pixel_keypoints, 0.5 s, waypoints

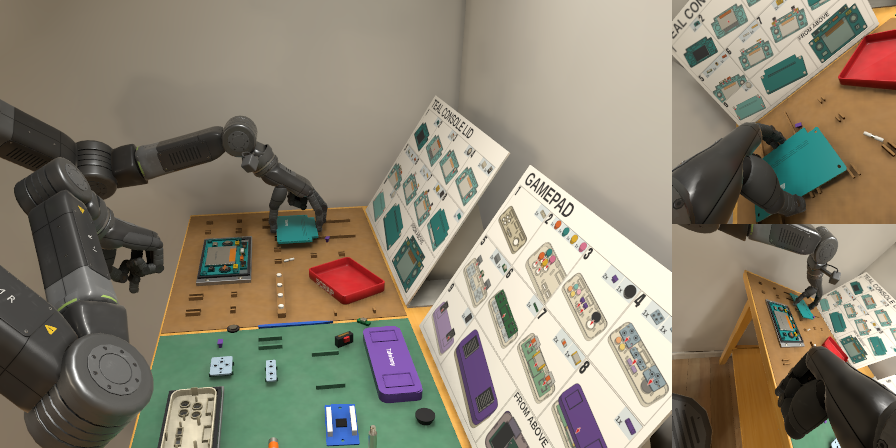R -317 98 949, 1 91 40, 58 -33 74, 0, tips 21 44 80, 17 47 124, 6 43 74, -10 40 66, -22 38 60. L -85 4 1276, 1 92 40, -99 6 -11, 79, tips 15 -1 125, 24 -94 125, 6 -95 125, -11 -43 56, -22 -42 51. Base. Camera 538, -1 -91 -41

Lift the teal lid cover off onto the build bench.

R288487500t501501500i499501501m500500500r500500500l500500500 L456424501439505502478502500t501480500i499510501m500509500r500500500l500500500 B500500500
